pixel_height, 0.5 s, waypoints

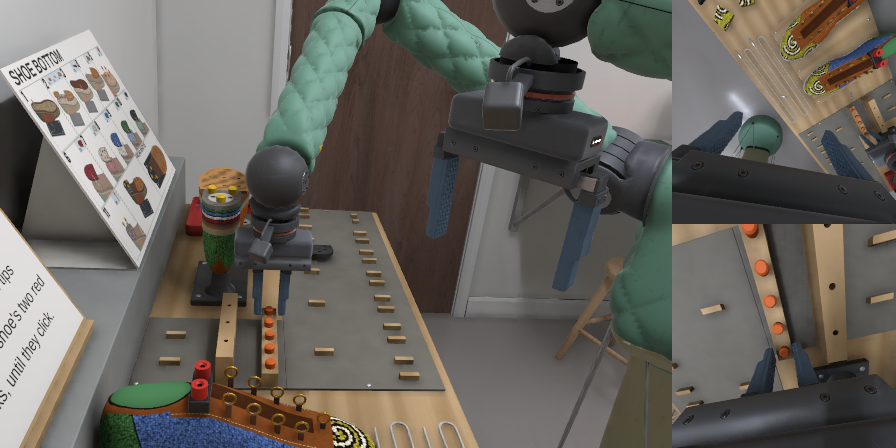R -55 488 798, 0 100 0, -99 0 -11, 25. L 157 206 461, 0 100 0, -74 0 68, 110. Camera 524, 4 40 92, 100 -10 0

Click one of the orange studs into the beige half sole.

R268303038500500500475 L497246318500500500500
